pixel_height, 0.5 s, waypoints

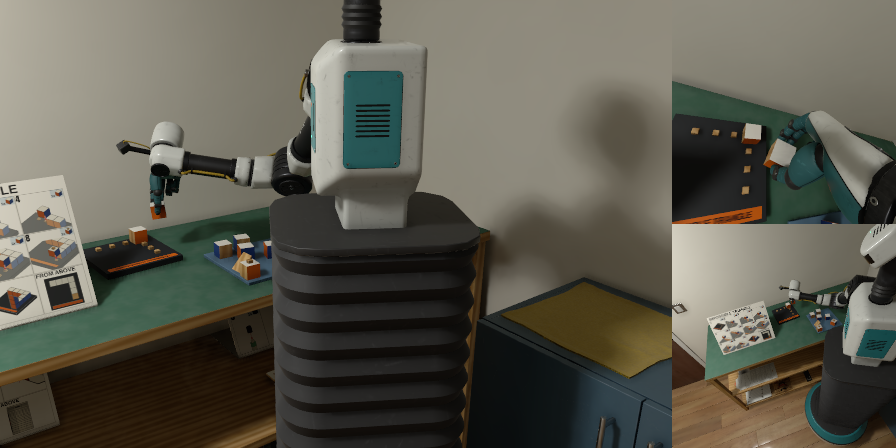R -462 513 1643, -11 99 -4, -26 1 96, 31, tips 15 23 124, 24 68 126, 6 69 125, -10 42 56, -22 42 51. Base. Camera 639, 0 32 95, 100 -1 0

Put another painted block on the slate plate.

R122216095497450511486t502519495i499490497m500492498r500500500l500500500 B500500500
